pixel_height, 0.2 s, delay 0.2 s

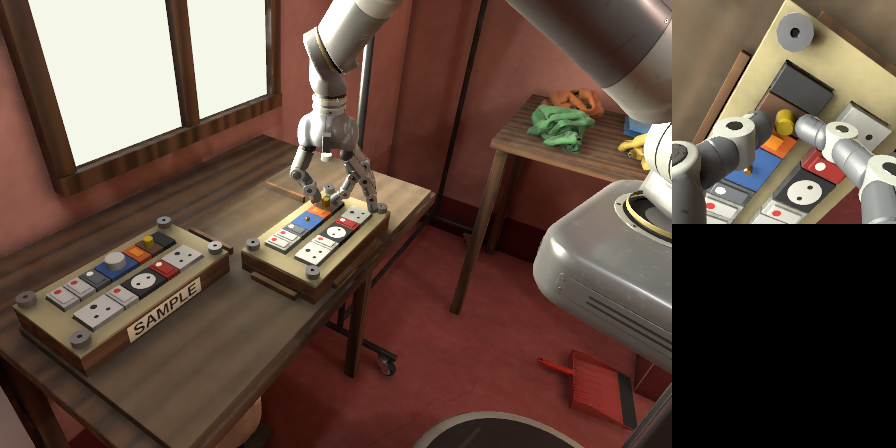R 11 466 786, 2 100 -1, 100 -2 -4, 16, tips 0 -20 175, 30 94 176, 0 19 178, -30 95 176. Camera 566, 4 57 82, 100 -7 0

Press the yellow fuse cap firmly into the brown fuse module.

R316186115500501499507t500496500i500523487m500503500r500524486
